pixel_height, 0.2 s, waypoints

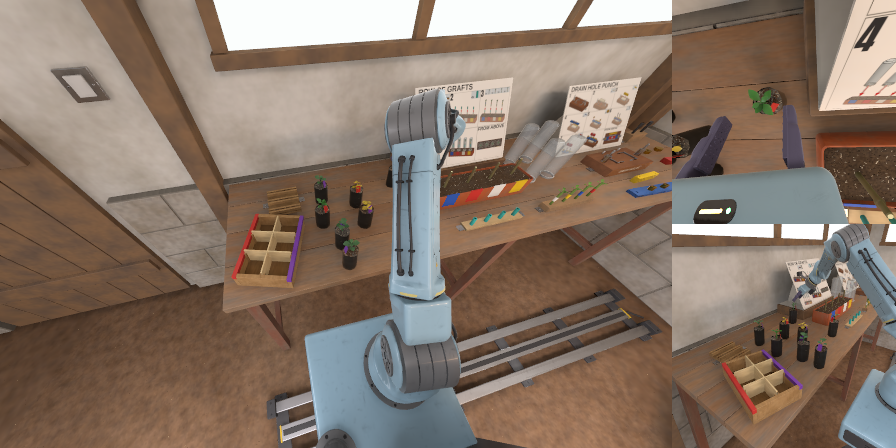R 275 477 734, -22 81 54, 93 1 36, 64. Camera 633, 0 77 64, 100 0 0

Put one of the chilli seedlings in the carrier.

R408154151500500500500
